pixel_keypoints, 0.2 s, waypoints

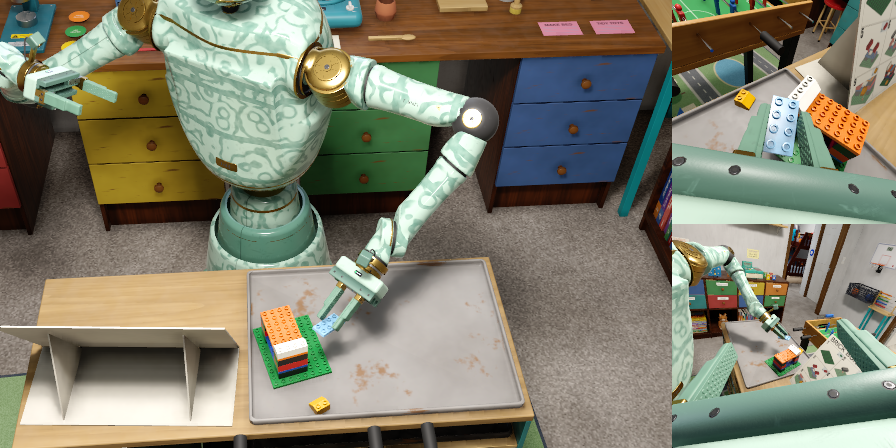R -471 -237 1648, 91 38 -19, -32 33 -89, 110. L -11 193 1713, -60 79 -12, -73 -48 48, 31. Base. Camera 1490, 2 -70 -71

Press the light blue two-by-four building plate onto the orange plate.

R207285500 L510566499467627502473637510 B500500500
